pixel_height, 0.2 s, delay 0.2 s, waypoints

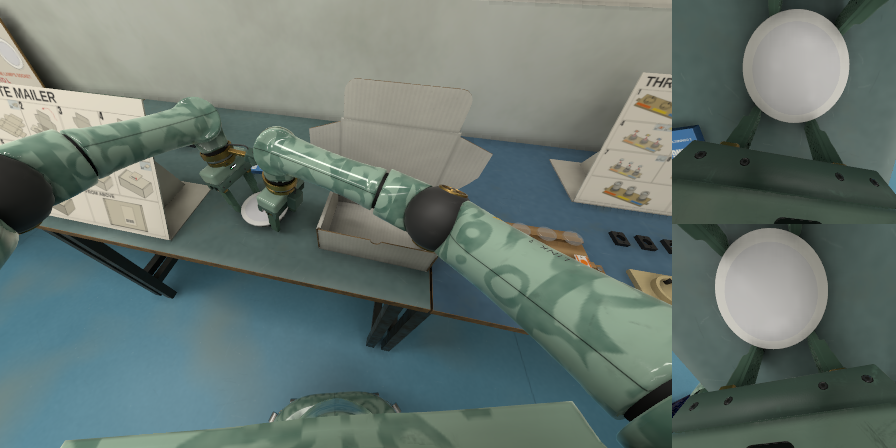R -131 454 368, -13 99 8, 46 -1 89, 62. L -238 447 425, 16 99 -7, -46 2 -89, 62. Base. Camera 469, 0 80 60, 100 0 0

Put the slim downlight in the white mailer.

R283215016500500501496 L247199020499501499497 B500500500
